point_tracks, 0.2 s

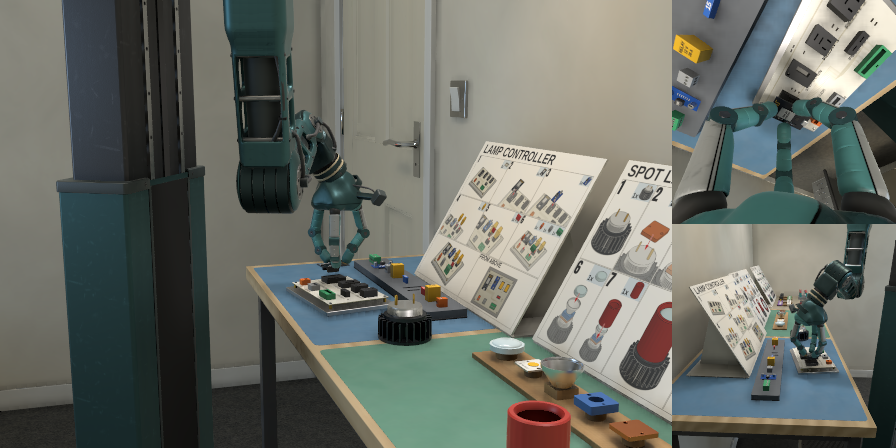R 2 62 1490, 0 98 18, -91 8 -40, 23, tips 0 -18 150, 18 10 152, -18 10 151. Base. Camera 378, -1 -99 -17
0: (336.2, 192.2, 1.469)
1: (346.9, 255.5, 1.499)
2: (325.6, 257.6, 1.481)
3: (0.000, -0.018, 0.150)
4: (0.018, 0.010, 0.152)
5: (-0.018, 0.010, 0.151)
base: (0.000, 0.000, 0.000)

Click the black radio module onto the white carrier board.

0: (336.6, 192.9, 1.468)
1: (343.6, 256.5, 1.495)
2: (329.5, 257.9, 1.484)
3: (0.000, -0.016, 0.150)
4: (0.011, 0.006, 0.148)
5: (-0.010, 0.006, 0.148)
